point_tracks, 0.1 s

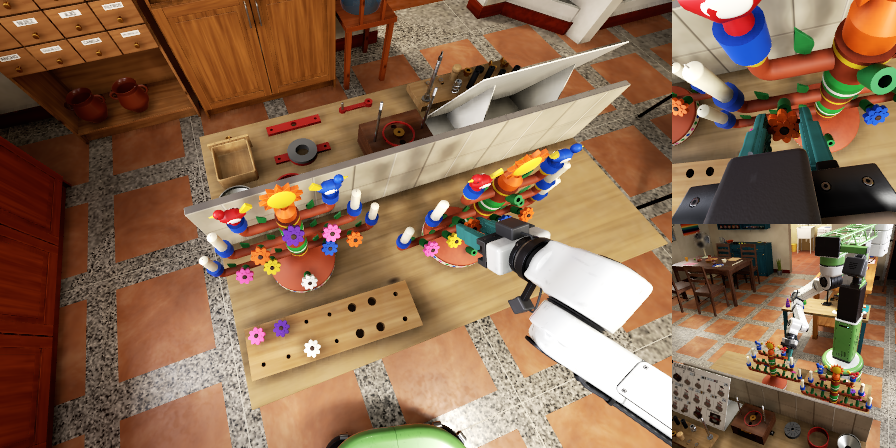R 266 9 550, -23 -31 92, 95 -30 13, 34. Base. Head -6 65. Camera 717, 0 -42 -91
0: (523.4, 252.8, 0.439)
1: (459.2, 231.8, 0.546)
2: (483.6, 223.5, 0.553)
base: (0.000, 0.000, 0.000)
head: (-0.101, 1.138)

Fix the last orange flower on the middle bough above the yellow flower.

0: (520.6, 251.8, 0.444)
1: (458.9, 230.7, 0.552)
2: (480.5, 223.4, 0.558)
head: (-0.099, 1.138)
